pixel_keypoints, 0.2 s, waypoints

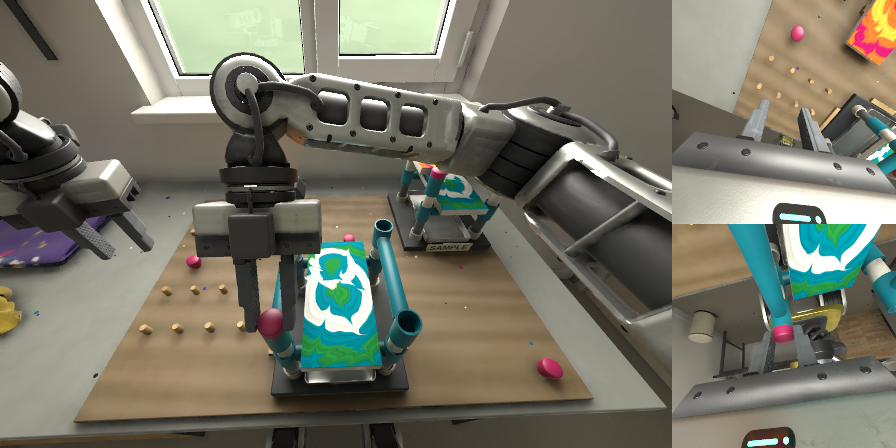R -68 97 237, 2 99 16, 100 -3 3, 27. L -311 32 330, 0 71 71, 96 -20 21, 42. Base. Head -2 45. Camera 466, 0 -71 -71

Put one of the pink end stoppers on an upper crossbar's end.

R426469501403639504468635507 L217426500 B500500500
